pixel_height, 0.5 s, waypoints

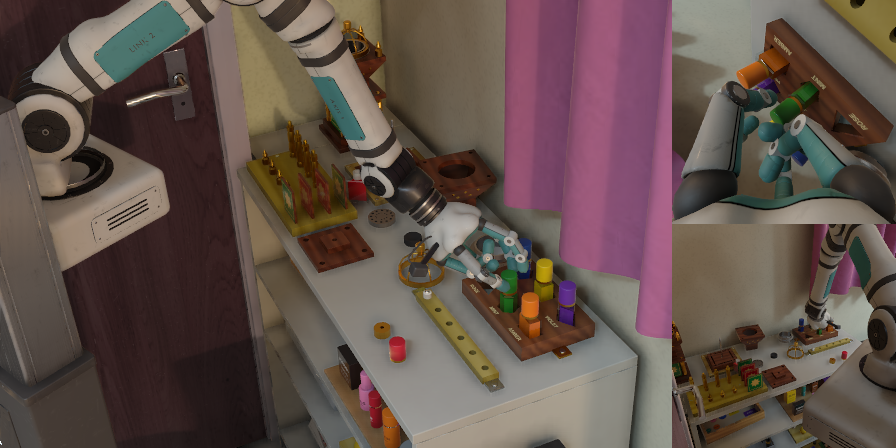R 185 1028 1362, 68 67 -29, 18 23 96, 31, tips 0 -26 146, -22 7 87, -9 -14 111, -16 22 147, -39 -13 146. Base. Camera 1115, -4 55 83, 100 8 0

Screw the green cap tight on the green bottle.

R503278087500434500502t500500500i501499506m498498493r500500500l500500500
